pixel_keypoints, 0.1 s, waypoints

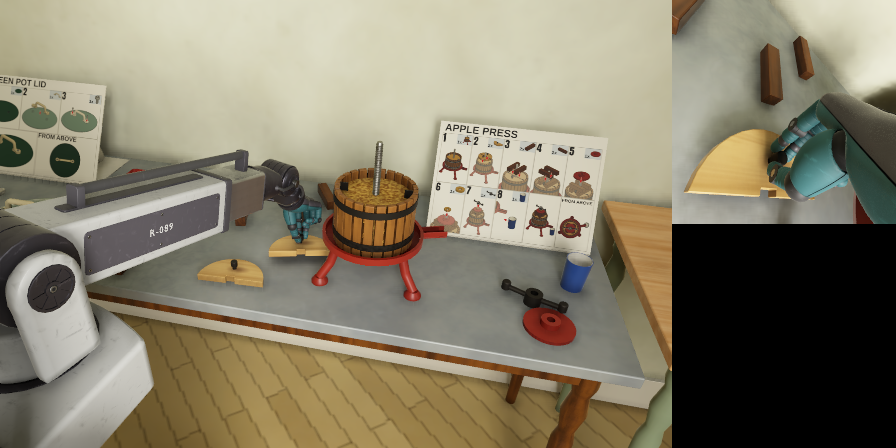R -88 29 1284, 7 89 46, 30 -46 84, 8, tips 16 36 121, 23 60 122, 6 59 123, -8 30 73, -16 31 63. Base. Camera 771, 3 -84 -53

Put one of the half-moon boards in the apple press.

R458408511460478512464474507t500513495i499494498m499492496r500499495l500499495 B500500500
